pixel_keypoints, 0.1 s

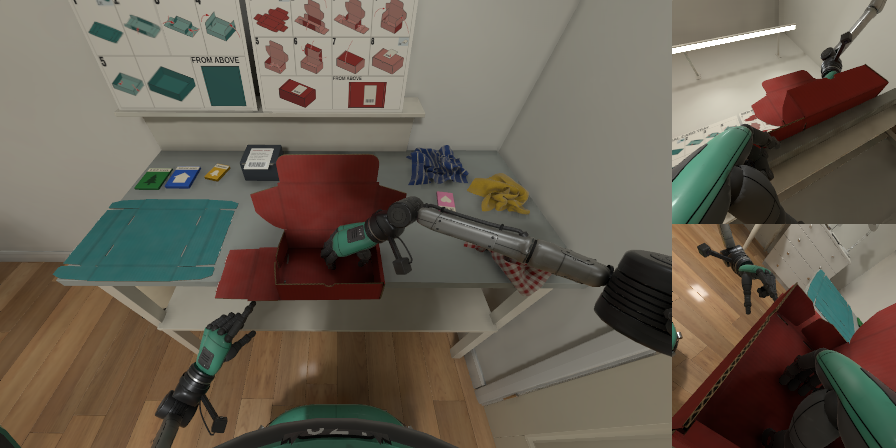R 27 98 640, -1 55 83, -100 2 -3, 55, tips 15 12 124, 21 81 125, 4 82 125, -12 82 122, -28 84 109. L -209 239 640, 51 -39 77, -18 83 54, 72, tips 15 13 123, 15 -106 124, 6 -43 75, -10 -40 66, -21 -39 60. Base. Head 0 45. Camera 1363, 0 -66 -75

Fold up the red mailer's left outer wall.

R513523505527558504494560505t500500500i500501501m500500500r500500500l500500500 L375692509416654508417619510t500500500i500500500m500500500r500500500l500500499 B500500500
